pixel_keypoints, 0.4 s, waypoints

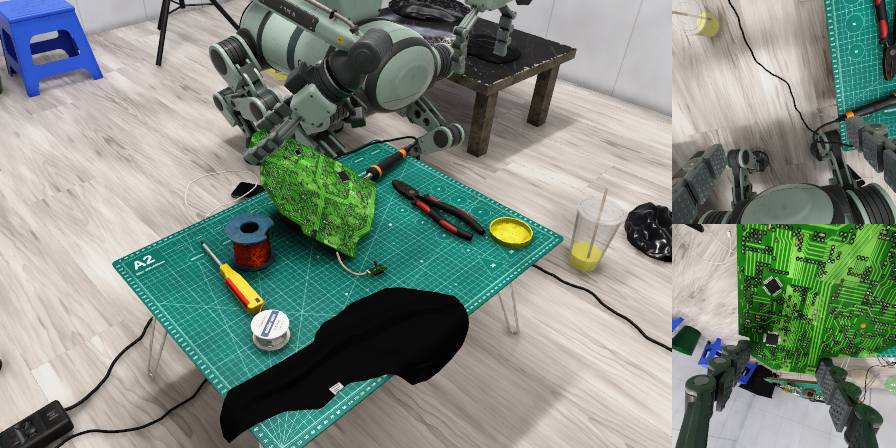R -122 -139 906, -69 40 60, -16 73 -67, 69. L 270 -303 1047, 0 78 62, -75 41 -52, 116. Camera 877, 0 -79 -62

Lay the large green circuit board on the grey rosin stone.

R450295541428323552402361569 L652161500
